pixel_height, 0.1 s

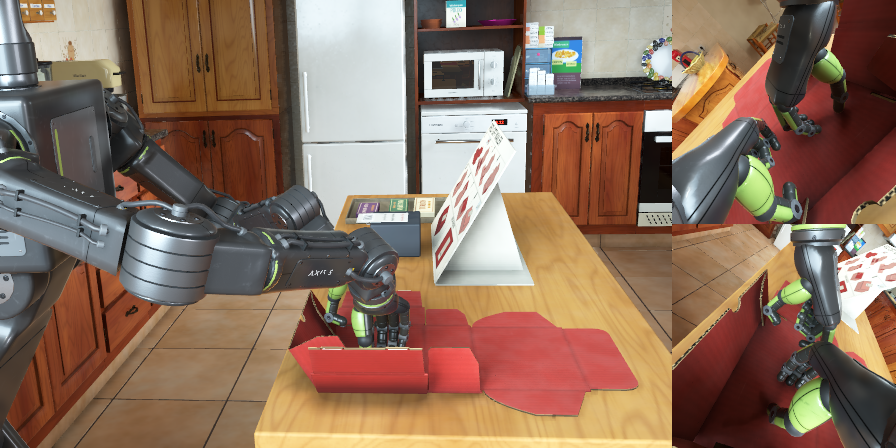R 33 501 1045, -1 100 1, 20 0 98, 31, tips 17 22 123, 21 68 124, 4 70 124, -12 72 122, -28 74 109. L 21 492 1137, 3 100 0, -95 3 31, 28, tips 16 -17 107, 16 -77 108, 6 -44 75, -10 -40 66, -21 -39 60. Base. Camera 518, -1 27 96, 100 4 0

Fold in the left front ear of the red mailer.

R369369000501500500485t499508499i500499500m500499500r500500499l500500500 L356333020501501502501t500500500i500500500m500500500r500500501l500500500 B500500500
